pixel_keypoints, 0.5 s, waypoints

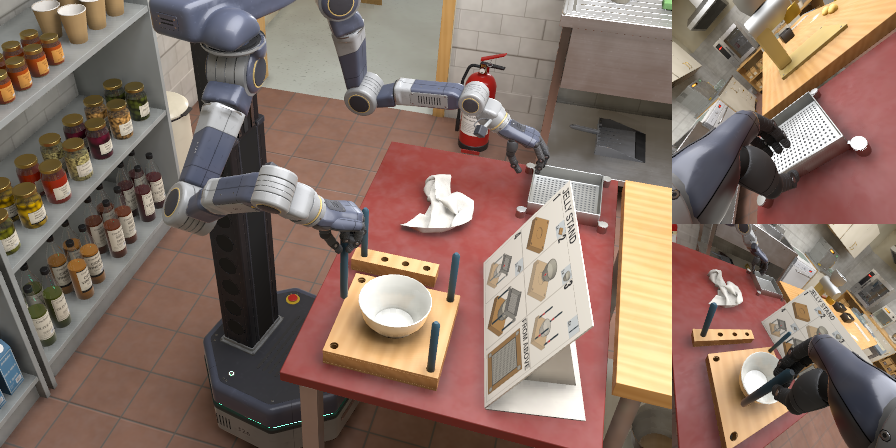R 15 41 1410, 11 72 68, 89 -38 26, 5, tips 16 36 124, 24 60 126, 6 52 124, -10 42 56, -22 42 51. L 499 -145 1920, 25 79 55, -92 1 40, 32, tips 15 -23 124, 21 -71 125, 5 -70 125, -12 -71 121, -28 -73 109. Base. Camera 1205, 0 -77 -64

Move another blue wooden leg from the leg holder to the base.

R488526499490595499500590498t500515495i497489496m500498499r500500500l500500500 L684356500681416499699415501t500500500i500499500r500500500l500501500 B500500500
